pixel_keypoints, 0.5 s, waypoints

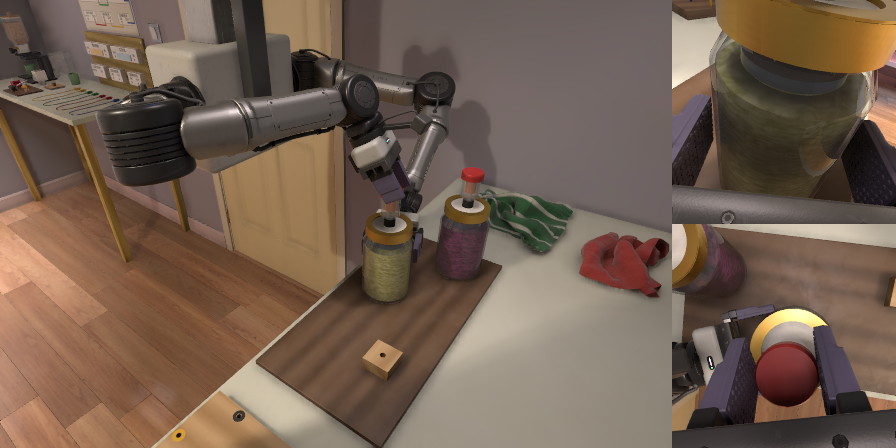R 109 -65 745, 49 82 31, -34 50 -79, 42. L 112 52 854, -28 59 -76, -96 -13 25, 94. Base. Camera 595, -2 -85 -53

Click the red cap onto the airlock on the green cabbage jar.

R528358500563434505554459495 L562486500526530500580541500 B500500500
